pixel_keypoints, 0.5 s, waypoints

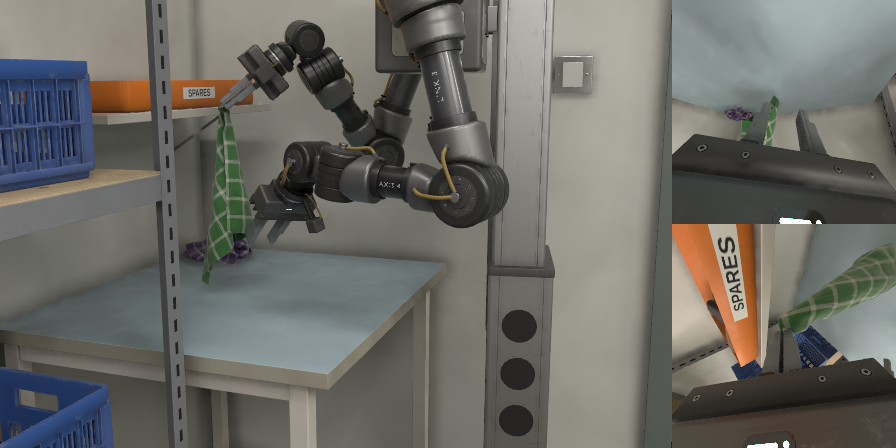R -226 -255 1623, -77 64 -2, 61 74 29, 2. L -141 22 1494, -47 63 62, -81 -3 -58, 36. Base. Camera 1236, -1 -98 -18

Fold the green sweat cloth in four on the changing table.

R436261500389311499394319501 L453455500
